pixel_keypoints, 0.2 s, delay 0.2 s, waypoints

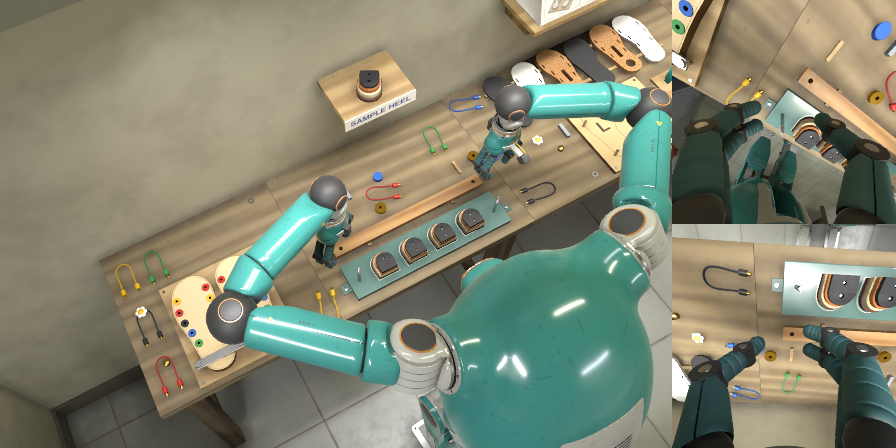R 376 -139 1560, 7 46 88, -83 52 -21, 42, tips 0 -30 145, 12 29 147, -12 29 146. L 0 52 1485, 6 47 88, 50 -78 38, 58, tips 0 43 146, 12 -33 147, -12 -32 147. Base. Camera 1475, -6 -47 -88

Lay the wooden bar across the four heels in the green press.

R656371510657399512641429506t500500500i500500500m500500500 L498489512506508510497546511t500490500i500503500m500502500 B499500500
